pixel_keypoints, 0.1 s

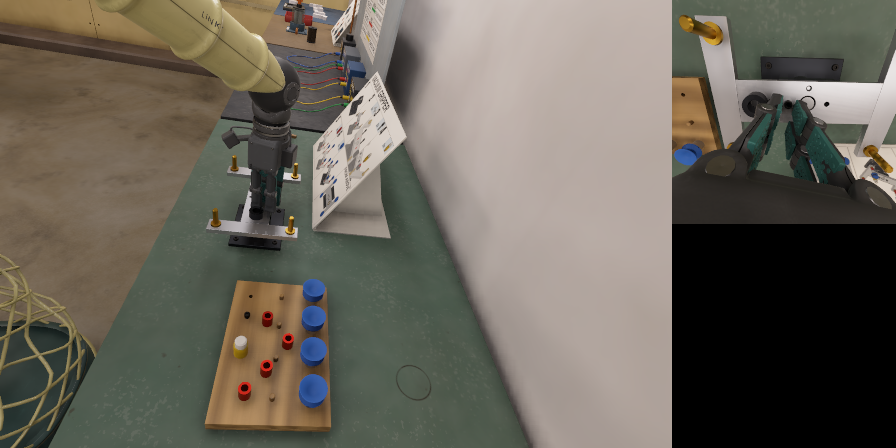R -143 -52 721, -18 76 62, 22 -59 78, 16. Camera 1390, 17 -76 -62

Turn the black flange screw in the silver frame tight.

R434383502427469497433452505
